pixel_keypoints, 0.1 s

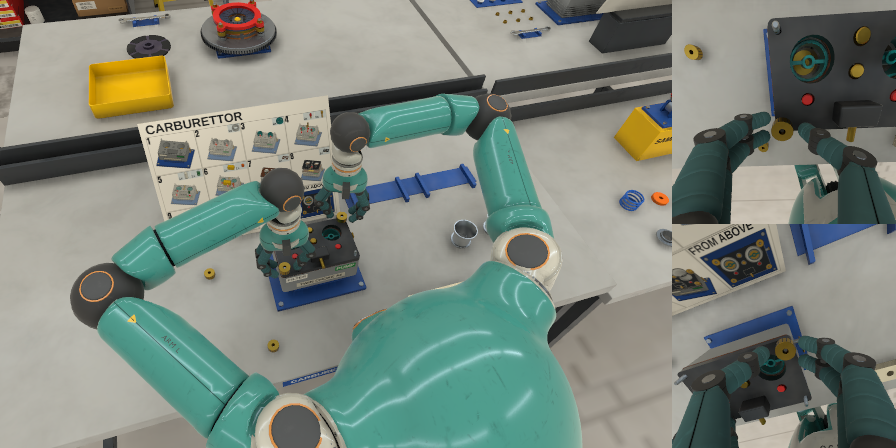R 12 -25 1011, -6 60 80, 100 2 6, 31, tips 0 -25 146, 12 24 146, -12 24 146. L -103 86 931, -7 60 79, 98 -12 17, 30, tips 0 24 145, 12 -23 146, -12 -23 147. Base. Camera 932, 6 -60 -80

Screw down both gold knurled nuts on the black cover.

R508430505491483505517485505t500500500i500500500m500501500 L447509500463559500436564499t500500500i500500500m500500500 B500500500
